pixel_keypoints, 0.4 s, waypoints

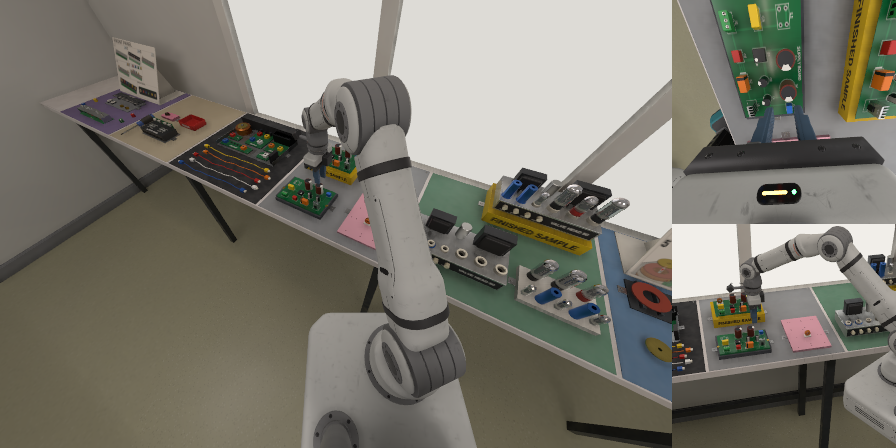R -59 -175 841, 0 60 80, 49 -70 52, 29. Base. Head 0 53. Camera 682, 0 -60 -80

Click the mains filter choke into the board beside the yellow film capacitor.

R521422433517467443521457438 B500500500
